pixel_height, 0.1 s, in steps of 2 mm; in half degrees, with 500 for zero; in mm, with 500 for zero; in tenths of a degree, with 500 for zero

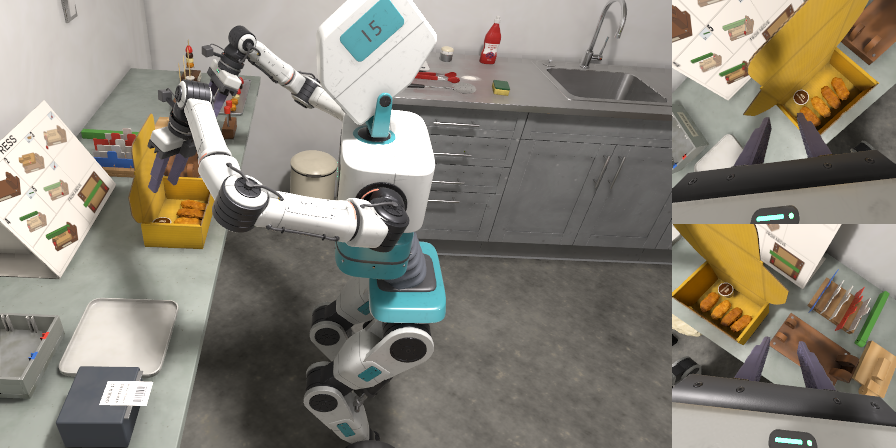R -334 694 1425, -44 88 -18, -47 -5 88, 51. L -359 697 1082, -38 92 11, 54 12 83, 48. Base. Camera 1750, 5 59 81, 100 -8 0

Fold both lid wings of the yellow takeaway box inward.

R196120530504489501500 L161180534497518499500 B500500500
